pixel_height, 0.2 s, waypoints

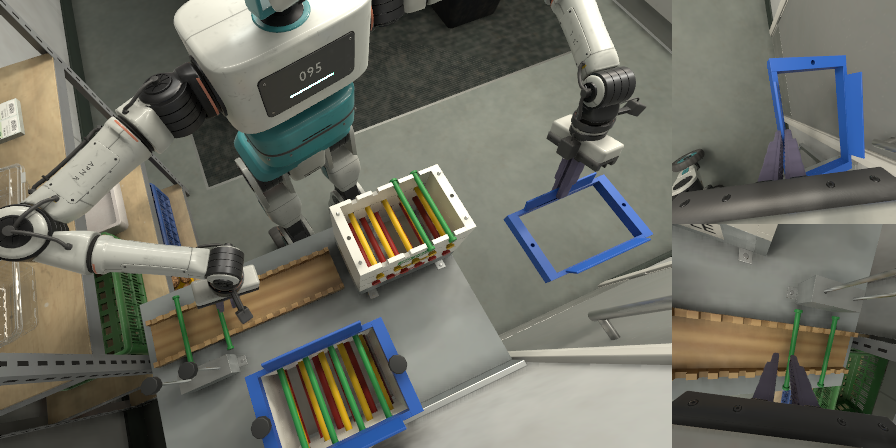R -304 835 125, -30 95 -13, -87 -33 -37, 19. L 497 735 368, 13 94 -31, 36 -34 -87, 5. Base. Camera 912, -4 93 37, 100 4 0

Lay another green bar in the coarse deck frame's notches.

R220308065499500502500 L560189179499500499495 B500500500
